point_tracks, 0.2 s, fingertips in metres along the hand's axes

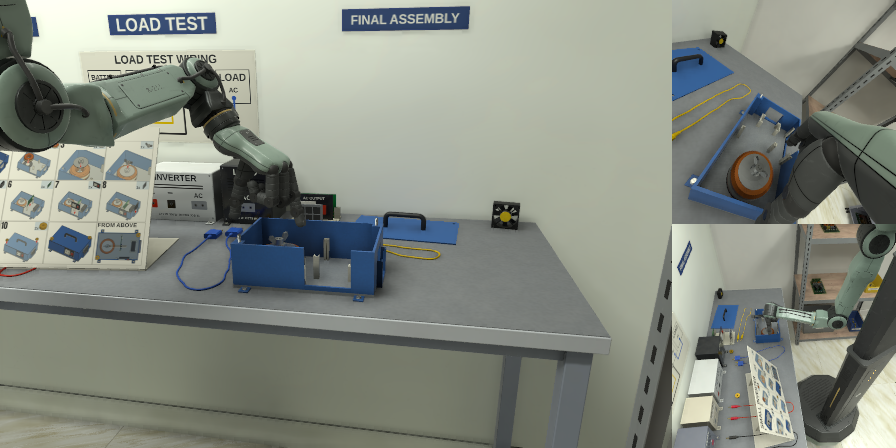R -124 -17 909, 1 95 30, 94 10 -33, 80, tips 20 -13 148, 20 121 150, 8 52 89, -14 48 80. Base. Camera 381, 0 -95 -30
0: (263.7, 148.0, 0.873)
1: (242.8, 211.2, 0.926)
2: (292.0, 216.4, 0.893)
3 thumb: (0.020, -0.013, 0.148)
4 index: (0.020, 0.121, 0.150)
5 middle: (0.008, 0.052, 0.089)
6 ring: (-0.014, 0.048, 0.080)
base: (0.000, 0.000, 0.000)

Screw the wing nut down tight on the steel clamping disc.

0: (263.7, 148.0, 0.873)
1: (243.8, 212.2, 0.920)
2: (290.6, 215.3, 0.899)
3 thumb: (0.020, -0.003, 0.149)
4 index: (0.020, 0.117, 0.150)
5 middle: (0.008, 0.053, 0.090)
